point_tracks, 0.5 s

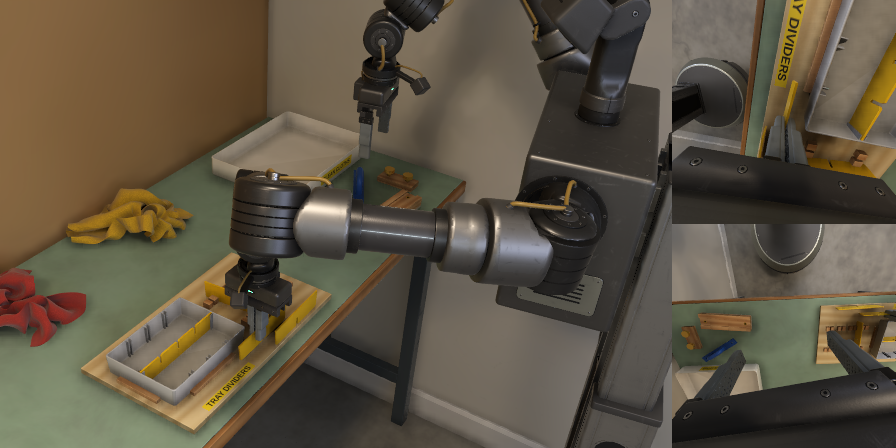R 74 -164 1518, -6 84 54, -34 49 -80, 110. L -140 192 1411, -6 84 54, -86 -32 40, 2. Camera 990, 6 -84 -54
0: (379.1, 79.2, 1.453)
1: (383.3, 124.3, 1.570)
2: (362.8, 151.8, 1.466)
10: (257.3, 276.7, 1.346)
11: (251.9, 328.1, 1.416)
12: (261.9, 332.7, 1.407)

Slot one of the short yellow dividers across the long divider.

0: (379.5, 79.1, 1.453)
1: (383.6, 124.2, 1.570)
2: (363.1, 151.7, 1.466)
10: (249.6, 254.3, 1.311)
11: (244.2, 308.7, 1.379)
12: (254.4, 312.0, 1.373)
